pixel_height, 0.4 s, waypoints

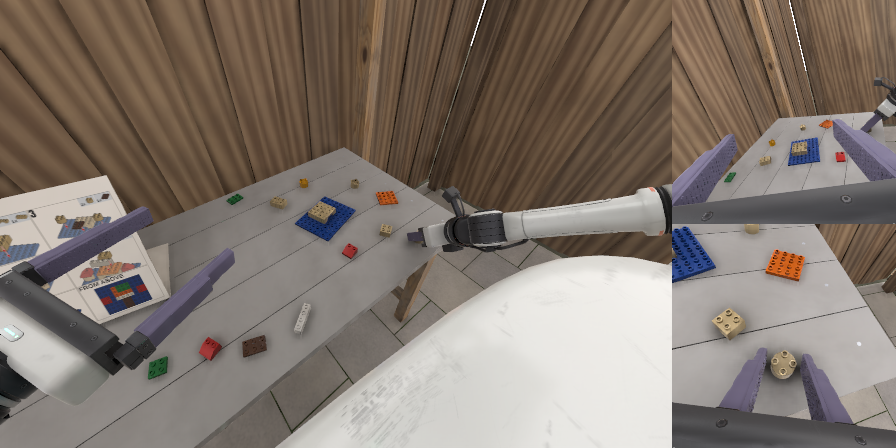R 244 538 480, -16 77 62, 97 0 25, 45. L -202 245 211, 39 14 91, 90 14 -41, 128. Base. Camera 559, 0 72 70, 100 0 0

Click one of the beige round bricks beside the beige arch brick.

R419234021500500500455 L180238315 B500500500
